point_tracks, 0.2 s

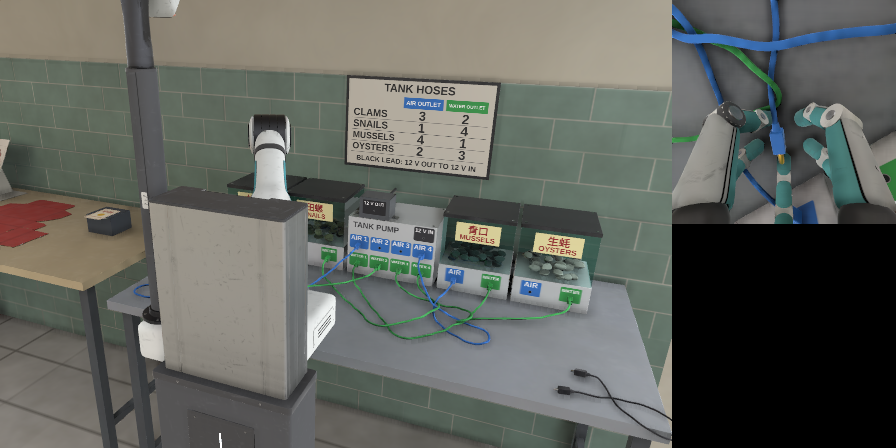R -211 142 1767, -2 94 34, 46 -30 84, 49, tips 0 -32 146, 31 -10 146, 19 27 147, -19 26 147, -32 -10 146. Base. Camera 751, 2 -94 -34
0: (271.3, 232.0, 1.726)
1: (266.2, 269.1, 1.738)
2: (277.7, 261.6, 1.796)
3: (0.000, -0.032, 0.146)
4: (0.031, -0.010, 0.146)
5: (0.019, 0.027, 0.147)
6: (-0.019, 0.026, 0.147)
7: (-0.032, -0.010, 0.146)
base: (0.000, 0.000, 0.000)

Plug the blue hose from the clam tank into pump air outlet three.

0: (271.3, 232.6, 1.724)
1: (266.0, 269.8, 1.736)
2: (277.7, 262.2, 1.794)
3: (0.000, -0.033, 0.147)
6: (-0.020, 0.026, 0.147)
7: (-0.034, -0.012, 0.146)
